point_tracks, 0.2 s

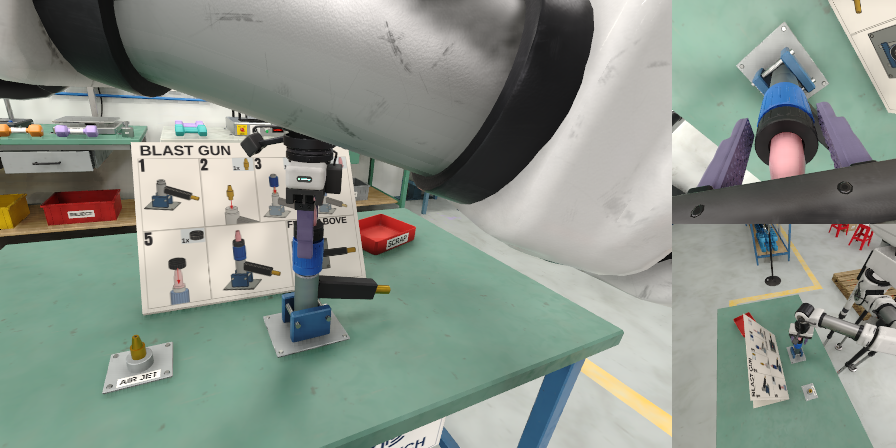R -42 23 497, -5 92 38, 4 -38 93, 58. Base. Camera 373, 6 -93 -37
0: (308.7, 158.0, 0.452)
1: (303.7, 250.2, 0.461)
2: (309.7, 228.2, 0.533)
base: (0.000, 0.000, 0.000)

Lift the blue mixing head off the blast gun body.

0: (309.4, 159.5, 0.453)
1: (290.5, 248.9, 0.467)
2: (321.4, 231.4, 0.529)
